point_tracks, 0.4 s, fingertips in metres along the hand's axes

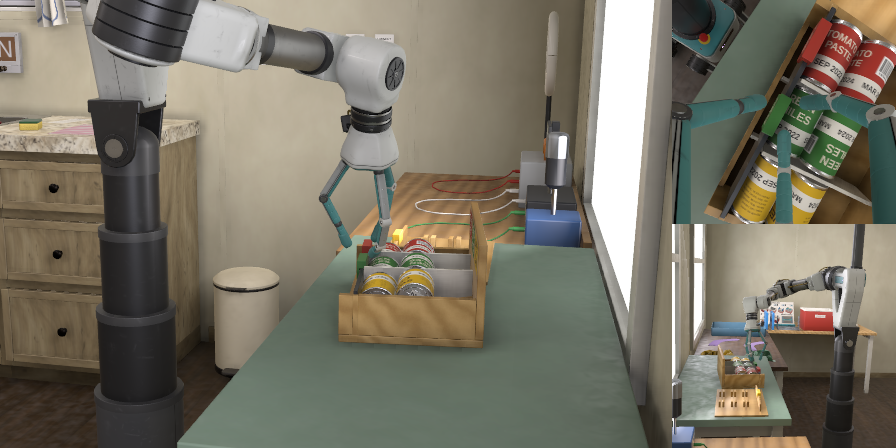R 46 29 1413, -2 85 53, 99 8 -9, 39, tips 0 -27 199, 21 13 199, -22 13 199. Base. Camera 441, 1 -98 -21
0: (367.6, 174.1, 1.349)
1: (346.1, 240.0, 1.415)
2: (383.4, 243.0, 1.410)
3 thumb: (0.000, -0.027, 0.199)
4 index: (0.021, 0.013, 0.199)
5 middle: (-0.022, 0.013, 0.199)
base: (0.000, 0.000, 0.000)

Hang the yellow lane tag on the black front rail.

0: (379.1, 152.3, 1.436)
1: (359.0, 215.1, 1.504)
2: (395.2, 217.9, 1.496)
4 index: (0.022, 0.013, 0.200)
